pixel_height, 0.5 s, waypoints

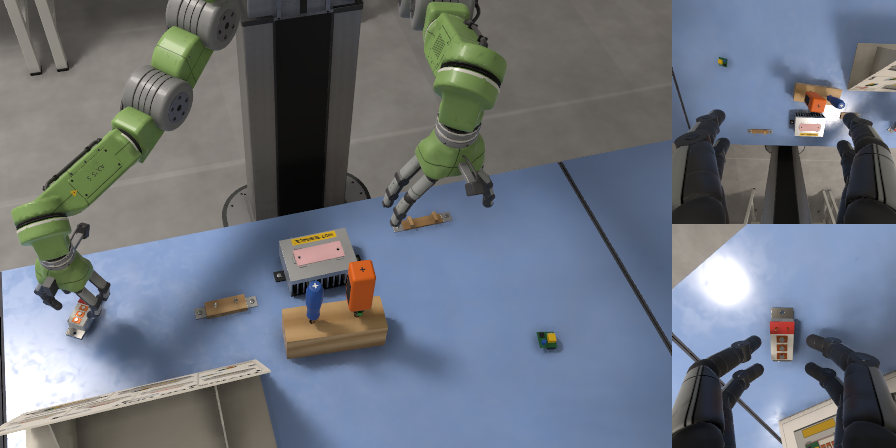R -422 1250 721, 1 100 1, 97 0 -26, 49, tips 18 -33 147, 18 33 147, -18 33 147, -18 -33 146. L 199 899 709, 0 100 0, -96 0 -28, 126, tips 18 74 147, 18 -74 147, -18 -74 147, -18 74 147. Base. Camera 1319, 4 81 59, 100 -5 0

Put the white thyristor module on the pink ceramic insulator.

R082311022500503501501t500500500i500501500m500500500r500500500 L438199419500500500500 B500500500
